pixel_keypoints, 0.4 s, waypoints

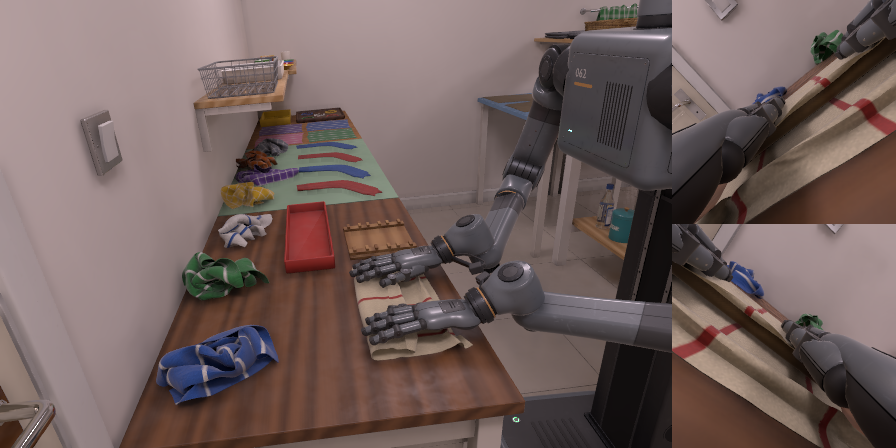R 131 162 983, -37 86 34, -92 -31 -22, 29, tips 60 103 74, 33 143 96, 6 153 101, -22 144 97. L 144 235 818, -37 86 35, 92 31 22, 28, tips 58 -103 74, 33 -143 96, 6 -153 101, -22 -144 97. Base. Camera 1325, -8 -91 -41

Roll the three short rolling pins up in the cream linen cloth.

R583540500571611502549601500t499500500i500500501m500500500r500499501 L608609501589689500569681501t500500501i500501500m500500501r500500500
